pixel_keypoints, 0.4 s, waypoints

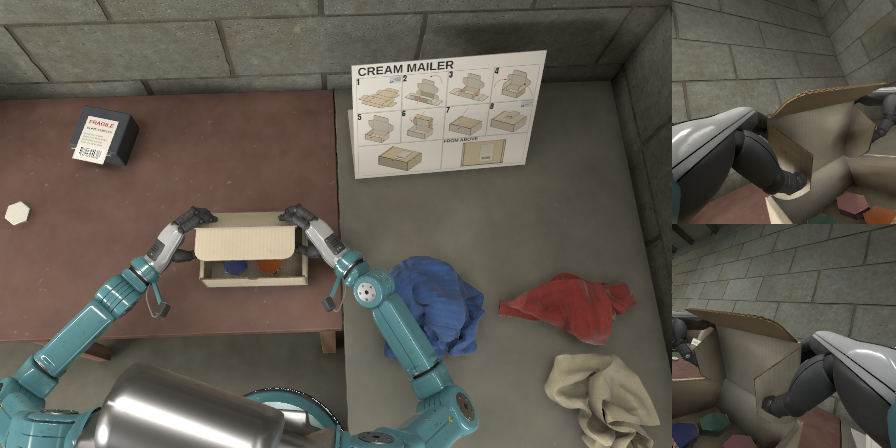R -98 15 1301, -73 -15 67, -22 -87 -44, 50, tips 16 15 125, 21 81 126, 4 79 126. L -270 19 1300, 71 -20 67, -16 89 44, 51, tips 16 -14 124, 21 -81 125, 4 -79 125. Base. Camera 1384, 0 -32 -95

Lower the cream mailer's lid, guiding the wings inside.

R495527502458530501450492502t502500499i500497499m500500500 L322535503372534501374495503t500499500i500503500m500500500 B500500500
